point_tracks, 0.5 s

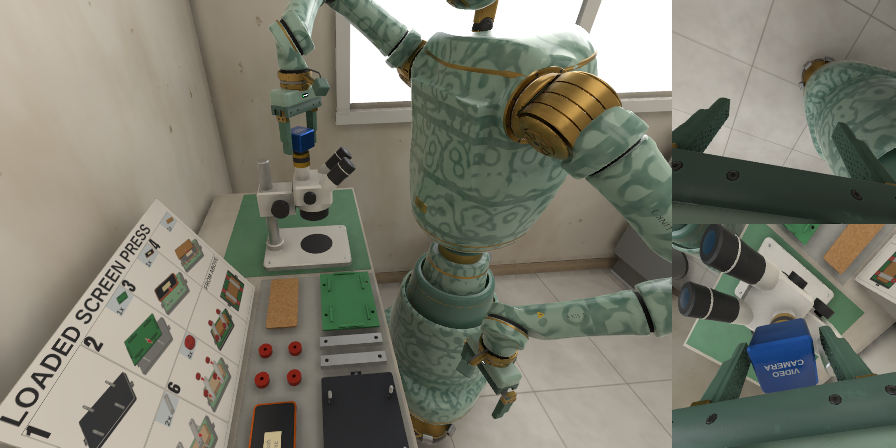R -81 -184 741, 2 82 57, -58 47 -67, 73. L 323 361 726, 2 82 57, -25 -55 80, 110. Base. Camera 1340, -2 -82 -57
0: (294.8, 86.0, 0.673)
1: (312.2, 136.0, 0.772)
2: (285.5, 148.5, 0.710)
10: (493.6, 352.8, 0.658)
11: (463.1, 359.0, 0.778)
12: (498.7, 414.3, 0.674)
base: (0.000, 0.000, 0.000)

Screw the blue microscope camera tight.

0: (294.4, 86.2, 0.673)
1: (293.1, 135.1, 0.781)
2: (306.1, 149.9, 0.702)
10: (493.6, 352.7, 0.658)
11: (463.1, 359.0, 0.778)
12: (498.6, 414.3, 0.674)
